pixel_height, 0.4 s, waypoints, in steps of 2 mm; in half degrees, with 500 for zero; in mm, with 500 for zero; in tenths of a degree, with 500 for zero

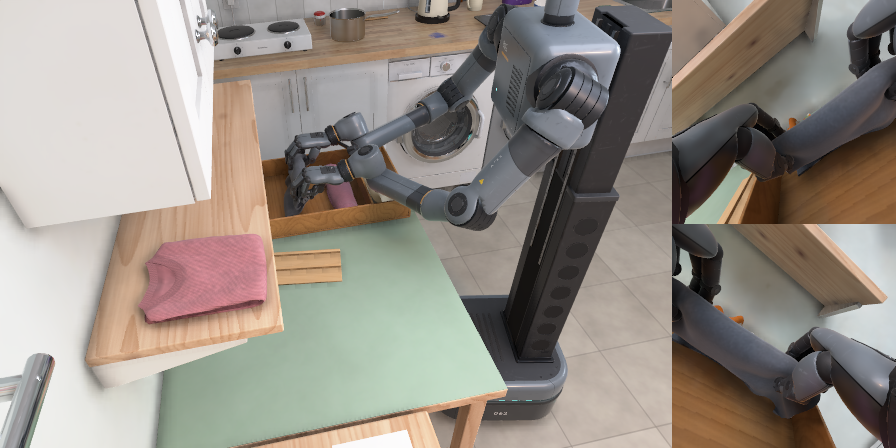R -164 798 1243, -54 83 -13, -82 -55 -15, 5, tips 18 38 122, 25 60 124, 6 58 124, -14 43 57. L -134 797 1082, -55 84 -6, 82 55 16, 9, tips 16 -36 122, 25 -61 124, 6 -63 124, -14 -43 57. Base. Camera 1699, -3 64 77, 100 5 0

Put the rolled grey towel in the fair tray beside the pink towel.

R297166448502499495495t500508497i500494498m500495498r500500500 L304197448501500495491t503490497i500506498m500505498r500501501 B500500500
